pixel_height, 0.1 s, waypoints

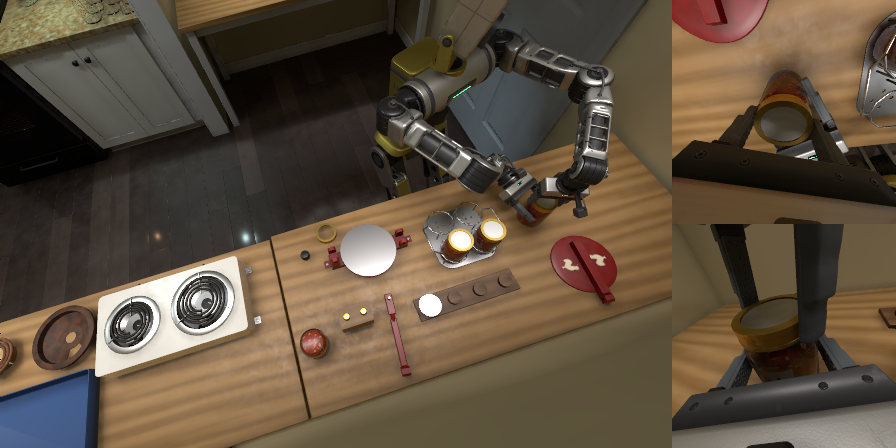R 581 962 493, 60 20 -77, -79 0 -61, 80. L 575 911 498, 2 99 15, -99 0 15, 72. Base. Camera 1030, -8 89 44, 100 9 0

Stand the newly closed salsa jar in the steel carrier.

R539209068500498500523 L544200120500501500488 B500500500
